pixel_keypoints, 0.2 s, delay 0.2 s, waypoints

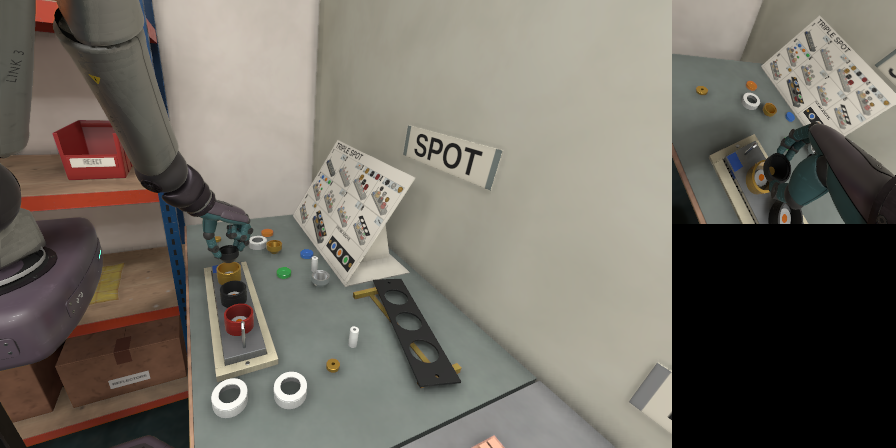R -239 54 691, -6 89 45, 62 -31 72, 37, tips 15 21 124, 24 73 125, 6 72 125, -10 42 56, -22 42 51. Base. Camera 472, 7 -90 -43

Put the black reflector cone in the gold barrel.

R386461497383542504399531489t501514498i499493499m500494498r500500500l501500500 B501500500
